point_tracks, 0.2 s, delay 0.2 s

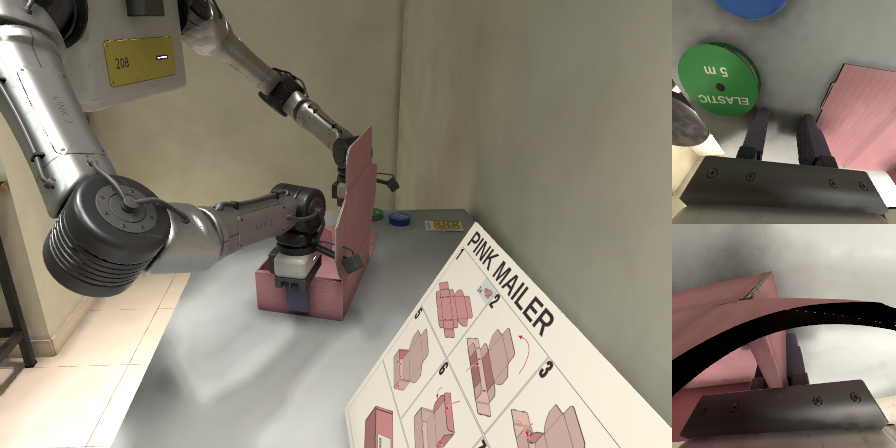R -62 134 863, 1 92 39, -25 38 -89, 9. L 40 -11 1249, 0 92 38, -24 37 -90, 37. Base. Camera 483, 0 -92 -38
0: (296.7, 237.1, 0.817)
1: (302.0, 296.0, 0.876)
2: (296.7, 304.7, 0.850)
10: (351.2, 172.4, 1.203)
11: (348.3, 222.8, 1.223)
12: (353.2, 214.6, 1.274)
base: (0.000, 0.000, 0.000)

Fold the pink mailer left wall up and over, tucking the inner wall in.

0: (296.4, 242.0, 0.821)
1: (301.2, 300.7, 0.879)
2: (296.3, 308.9, 0.854)
10: (350.0, 171.2, 1.192)
11: (347.1, 222.1, 1.212)
12: (352.0, 213.9, 1.263)
